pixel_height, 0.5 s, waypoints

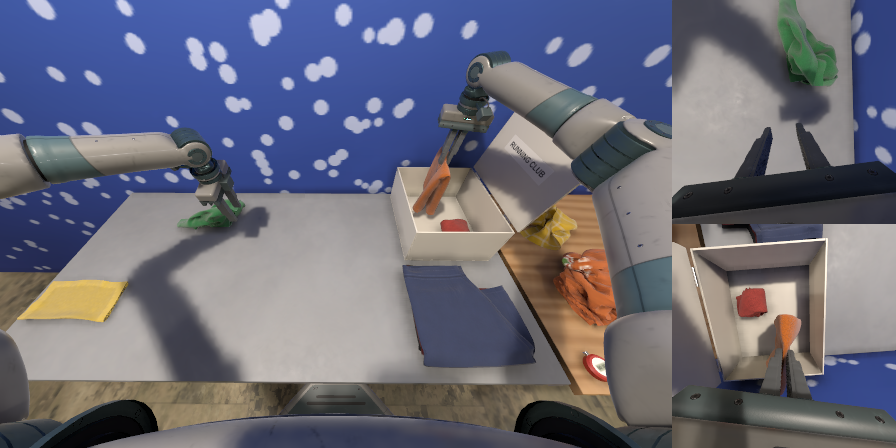R 360 421 646, -1 100 7, -97 -3 22, 9. L -335 530 517, 0 98 17, 1 -17 98, 44. Base. Head 0 49. Camera 692, 0 75 66, 100 0 0

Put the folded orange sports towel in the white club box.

R442158271504547506496 L234210161500500500500 B500500500 E500500
